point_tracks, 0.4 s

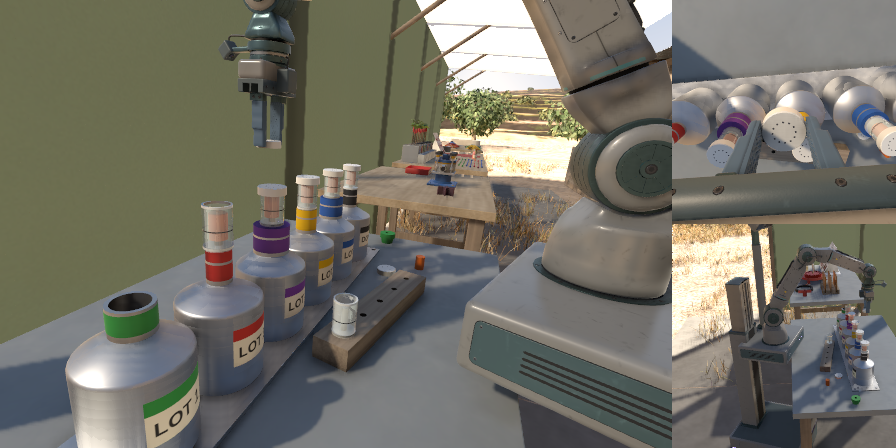R -119 -149 631, -6 96 28, 35 -24 90, 42. Base. Camera 338, 6 -96 -27
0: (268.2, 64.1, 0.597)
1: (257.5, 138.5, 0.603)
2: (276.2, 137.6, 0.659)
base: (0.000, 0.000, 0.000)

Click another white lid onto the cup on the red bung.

0: (244.0, 53.0, 0.499)
1: (234.1, 142.0, 0.509)
2: (253.9, 140.9, 0.555)
